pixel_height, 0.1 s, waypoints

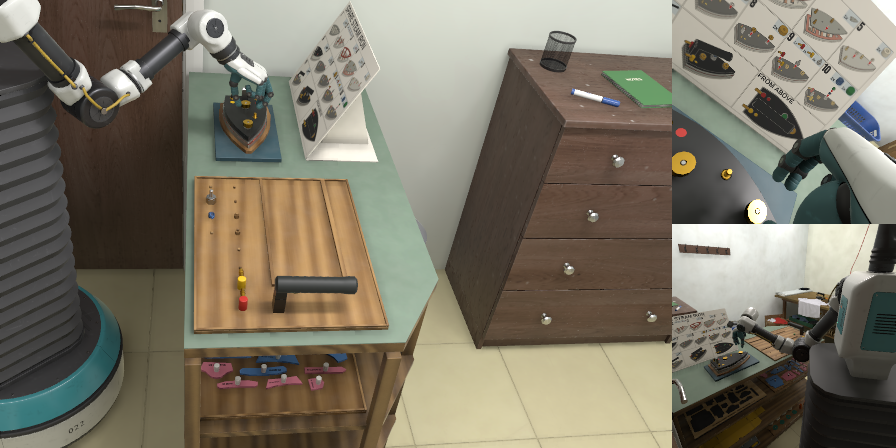R -104 854 1550, 0 100 0, 98 0 17, 35, tips 15 22 124, 24 72 125, 7 72 125, -10 40 66, -21 39 59. Base. Camera 979, 8 61 79, 99 -13 0

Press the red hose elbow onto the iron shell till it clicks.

R248101125501499500517t500478501i495524501m498476475r500500500l500501500 B500500500
